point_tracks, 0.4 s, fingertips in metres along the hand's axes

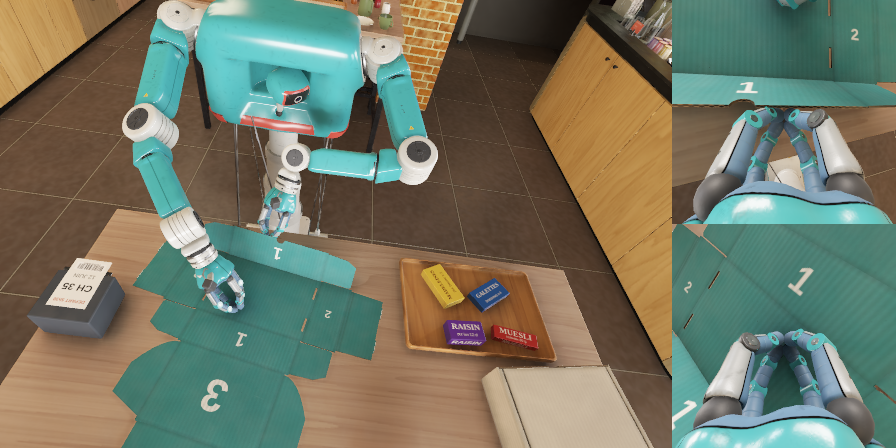R -230 185 827, 41 83 37, -81 15 57, 3, tips 0 -10 123, 10 0 123, 0 7 122, -10 0 123. L -175 27 935, -37 90 23, -69 -10 -71, 5, tips 0 9 123, 9 0 123, 0 -9 123, -9 0 123. Base. Camera 1636, 13 -65 -75
0: (206.9, 262.2, 0.782)
1: (238.6, 303.3, 0.820)
2: (232.0, 303.5, 0.833)
3 thumb: (0.000, -0.010, 0.123)
4 index: (0.010, 0.000, 0.123)
5 middle: (0.000, 0.007, 0.122)
6 ring: (-0.010, 0.000, 0.123)
10: (283.4, 191.1, 0.907)
11: (263.9, 233.1, 0.926)
12: (271.8, 233.9, 0.943)
13 thumb: (0.000, 0.009, 0.123)
14 index: (0.009, 0.000, 0.123)
15 middle: (0.000, -0.009, 0.123)
16 ring: (-0.009, 0.000, 0.123)
base: (0.000, 0.000, 0.000)

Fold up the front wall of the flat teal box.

0: (207.5, 263.6, 0.788)
1: (239.6, 304.3, 0.825)
2: (231.7, 304.5, 0.841)
4 index: (0.009, 0.000, 0.123)
5 middle: (0.000, 0.012, 0.124)
6 ring: (-0.009, 0.000, 0.123)
10: (283.4, 191.3, 0.907)
11: (264.0, 233.3, 0.926)
12: (271.5, 234.1, 0.943)
14 index: (0.008, 0.000, 0.123)
15 middle: (0.000, -0.008, 0.123)
16 ring: (-0.008, 0.000, 0.123)
